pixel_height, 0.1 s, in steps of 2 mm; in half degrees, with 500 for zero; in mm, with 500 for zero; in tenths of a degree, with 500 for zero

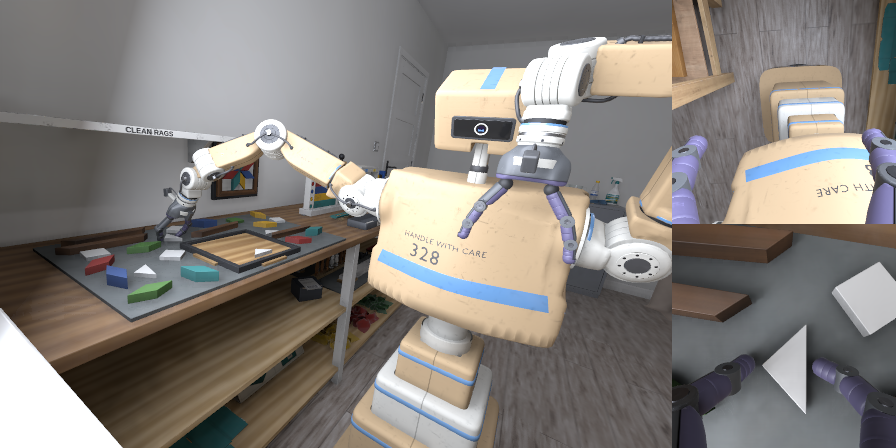R -510 340 970, -45 87 21, 42 0 91, 48, tips 0 -33 146, 0 32 146. L 295 112 466, 0 100 0, -83 0 55, 126, tips 0 75 146, 0 -74 147. Base. Camera 1145, 3 24 97, 99 -11 0

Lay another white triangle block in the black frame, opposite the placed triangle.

R169235402500500500501t500501500i500500500 L512241516 B500500500
